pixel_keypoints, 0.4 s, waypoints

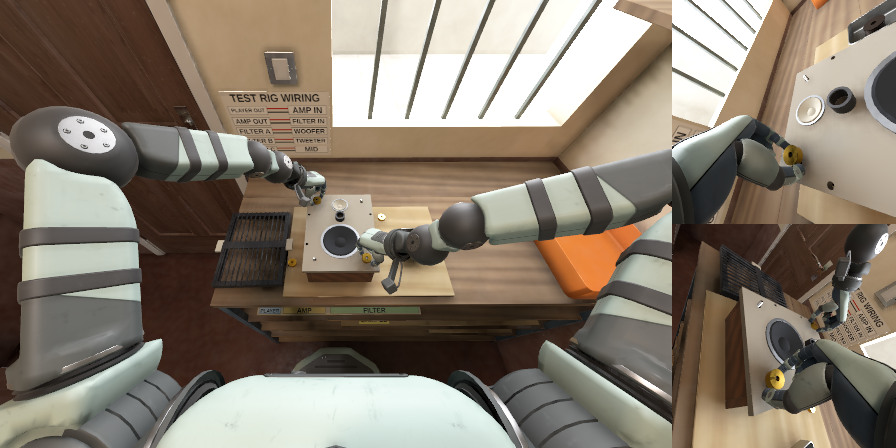R 80 84 564, -1 57 82, -68 -61 41, 16, tips 14 20 105, 13 59 105, 6 37 56, -8 35 49. L -59 -75 677, -1 57 82, -68 59 -43, 15, tips 13 -21 104, 12 -59 105, 6 -37 56, -8 -35 50. Base. Head 0 55. Camera 637, 0 -57 -82

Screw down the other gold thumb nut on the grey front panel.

R538510500536548513526548488t500500500i500500500m500500504r500499502 L477416501479470493480454508t500500500i500500500m500500504r500501505 B500500500
